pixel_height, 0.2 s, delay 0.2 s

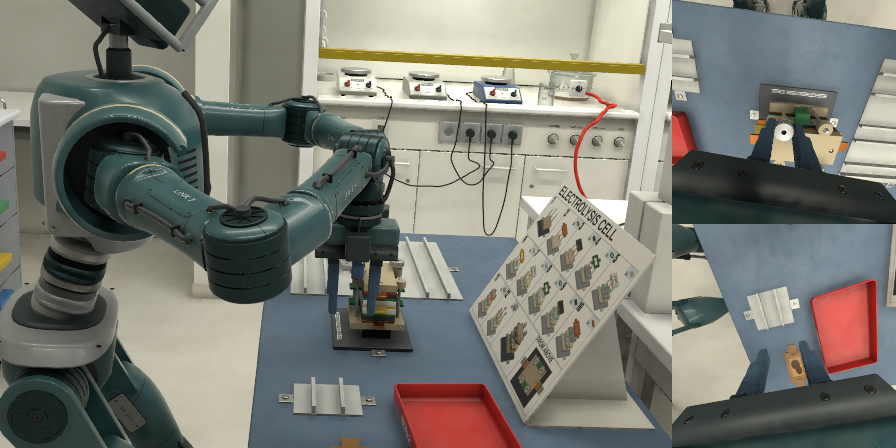R 46 448 1108, 0 100 0, 100 0 3, 42. L 65 491 1378, 0 100 0, 8 -1 100, 24. Base. Camera 619, 2 29 96, 100 -5 0

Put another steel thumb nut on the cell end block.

R351304170 L358269126499607500476 B500500500
